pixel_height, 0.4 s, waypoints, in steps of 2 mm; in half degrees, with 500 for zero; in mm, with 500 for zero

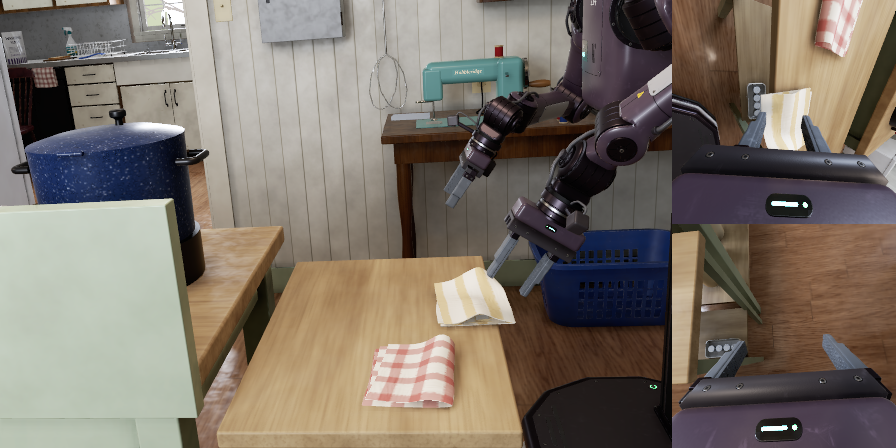R 227 430 1570, -56 83 6, 11 0 99, 110. L 243 436 1063, -54 84 7, -83 -55 10, 50. Camera 1224, -2 29 96, 100 8 0

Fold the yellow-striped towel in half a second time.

R450194397 L484289401491505444500
